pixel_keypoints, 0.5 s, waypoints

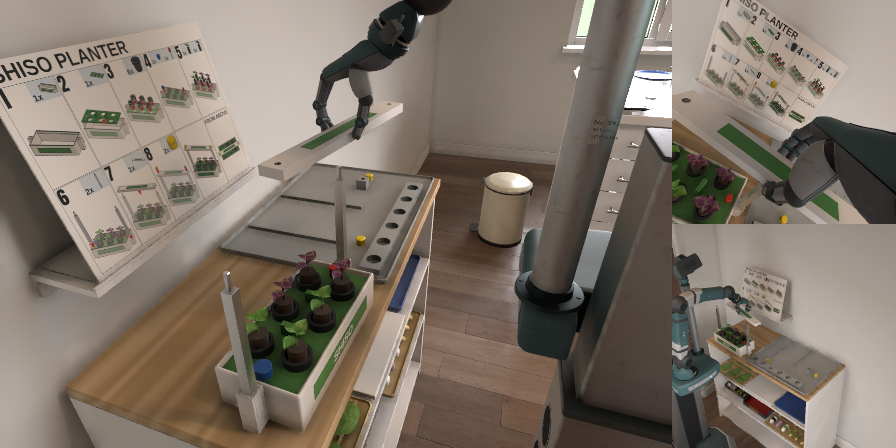R 9 -155 714, -6 92 38, -84 -25 48, 39, tips 16 19 124, 21 73 125, 4 74 125. Base. Camera 1438, -4 -86 -51

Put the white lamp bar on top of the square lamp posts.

R509236500516358505493352496t500512498i500492499m500495499 B426501482
